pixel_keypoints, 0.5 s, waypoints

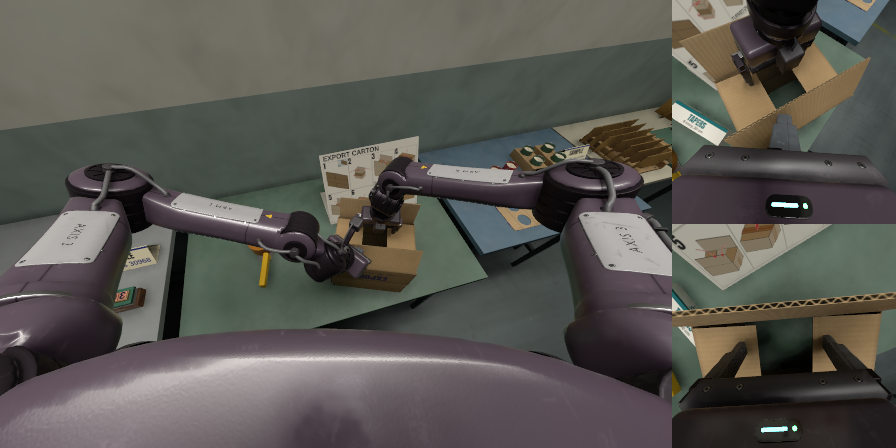R 132 15 756, 2 36 93, 99 9 -6, 110. L 64 79 631, 41 3 91, 75 56 -36, 0. Base. Camera 847, 0 -54 -84

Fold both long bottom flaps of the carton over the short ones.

R544485502518503502559509501 L505546515523543513519536513 B500500500
